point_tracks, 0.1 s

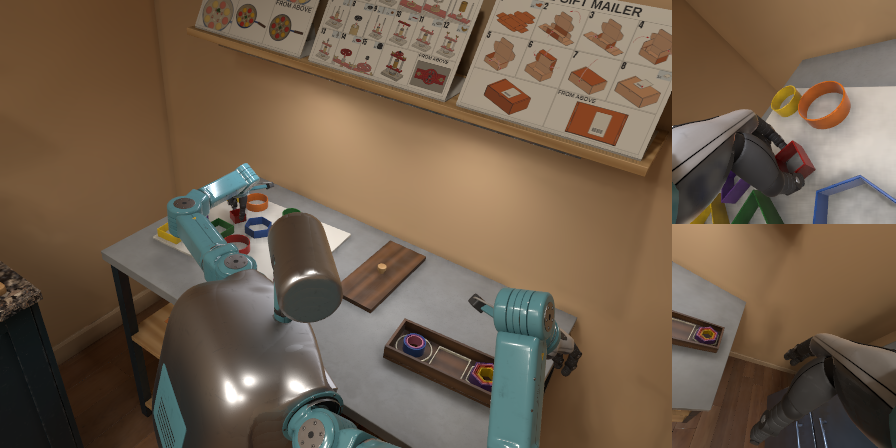R 335 255 944, -6 83 56, 89 -21 41, 96, tips 15 -12 123, 21 106 124, 4 106 125. L -336 -39 1932, -6 83 56, 54 50 -67, 24, tips 15 -19 124, 16 -72 125, 7 -44 70. Base. Camera 1110, 6 -83 -56
0: (555.2, 323.1, 0.876)
1: (508.6, 386.6, 0.920)
2: (560.3, 364.4, 0.967)
3: (0.015, -0.012, 0.123)
4: (0.021, 0.106, 0.124)
5: (0.004, 0.106, 0.125)
10: (235.5, 181.2, 1.864)
11: (239.6, 214.7, 1.917)
12: (234.0, 208.5, 1.946)
13: (0.015, -0.019, 0.124)
14: (0.016, -0.072, 0.125)
15: (0.007, -0.044, 0.070)
base: (0.000, 0.000, 0.000)

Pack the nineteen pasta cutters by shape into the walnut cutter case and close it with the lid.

0: (555.1, 322.9, 0.877)
1: (508.6, 386.3, 0.920)
2: (560.2, 364.2, 0.968)
10: (235.4, 179.3, 1.860)
11: (238.5, 212.0, 1.918)
12: (234.9, 207.8, 1.938)
13: (0.016, -0.028, 0.123)
14: (0.017, -0.063, 0.124)
15: (0.007, -0.044, 0.067)
